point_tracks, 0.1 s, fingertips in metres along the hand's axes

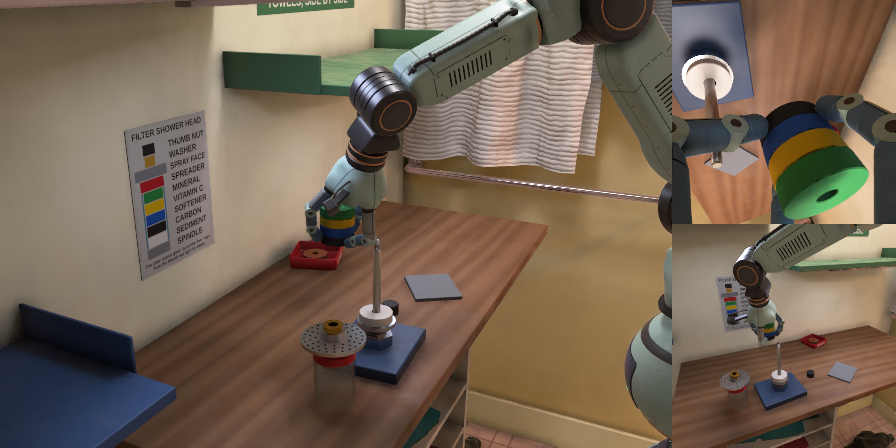R 9 19 1084, -22 75 62, -51 -63 58, 47, tips 0 -21 135, 33 17 147, -33 16 146. Base. Camera 599, -1 -94 -34
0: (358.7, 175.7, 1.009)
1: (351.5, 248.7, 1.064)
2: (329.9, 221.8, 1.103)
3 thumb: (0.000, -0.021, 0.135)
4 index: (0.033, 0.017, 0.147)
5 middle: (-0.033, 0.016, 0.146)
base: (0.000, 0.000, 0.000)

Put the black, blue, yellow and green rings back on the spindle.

0: (382.9, 164.5, 0.998)
1: (371.6, 236.2, 1.057)
2: (352.2, 215.7, 1.085)
3 thumb: (0.000, -0.020, 0.135)
4 index: (0.021, 0.013, 0.144)
5 middle: (-0.021, 0.013, 0.143)
